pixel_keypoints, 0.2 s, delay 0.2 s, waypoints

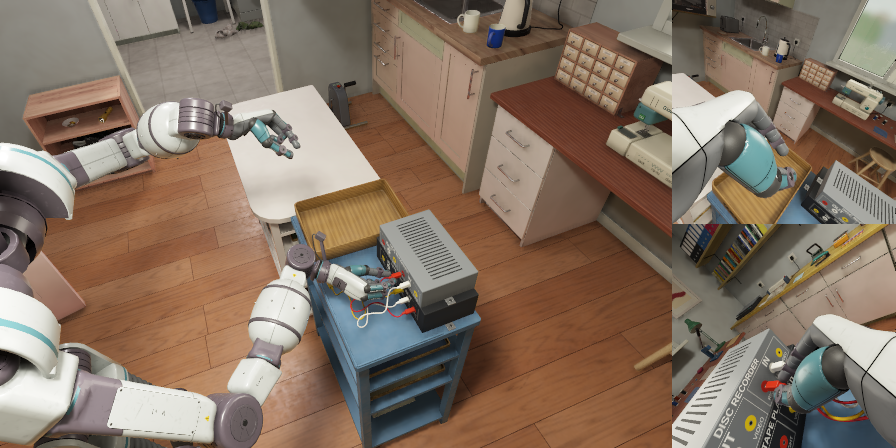R 145 153 1225, 88 -7 47, 39 66 -64, 0, tips 21 45 154, 24 74 156, 9 54 93. L -122 -204 1162, 74 61 28, -33 69 -65, 9, tips 21 -38 153, 23 -79 155, 9 -55 93. Base. Camera 1113, -7 -70 -71

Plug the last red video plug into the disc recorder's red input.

R514588500549573502554585498t501514495i502485495m500499496 L419340500452391498457379502t500500500i500499500m500500500 B500499500
